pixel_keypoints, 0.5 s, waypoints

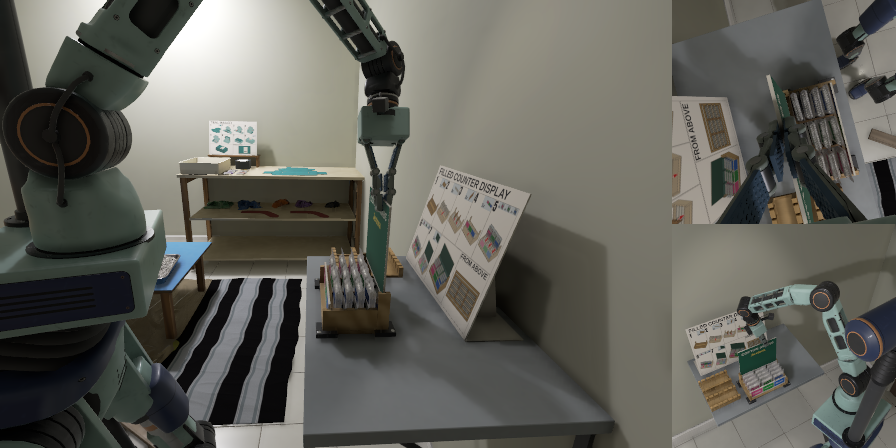R 94 -44 674, 0 100 -2, -100 0 -8, 3. Base. Camera 400, 3 -96 -28

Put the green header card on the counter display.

R544423526548509525540509526 B500500500
